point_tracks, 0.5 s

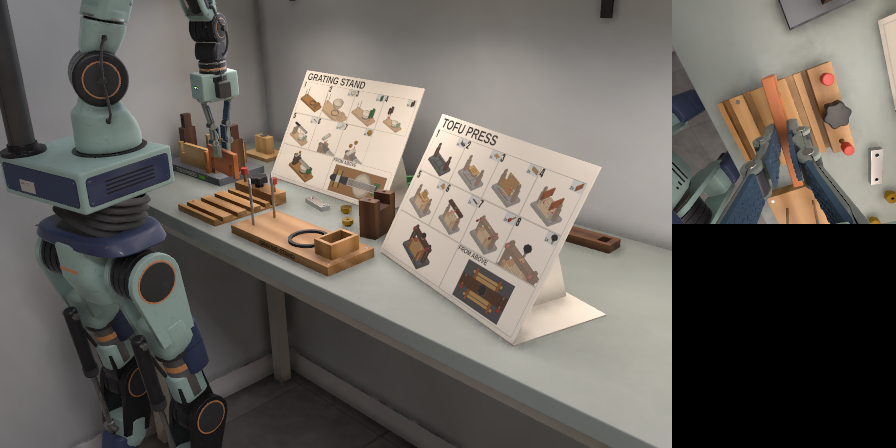R -274 -182 1762, 5 93 37, 81 -26 53, 11. Base. Camera 612, -5 -93 -37
0: (215.1, 97.2, 1.718)
1: (214.9, 148.2, 1.754)
2: (226.3, 145.6, 1.771)
base: (0.000, 0.000, 0.000)

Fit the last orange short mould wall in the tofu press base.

0: (207.5, 79.4, 1.778)
1: (208.5, 128.4, 1.820)
2: (216.6, 127.5, 1.824)
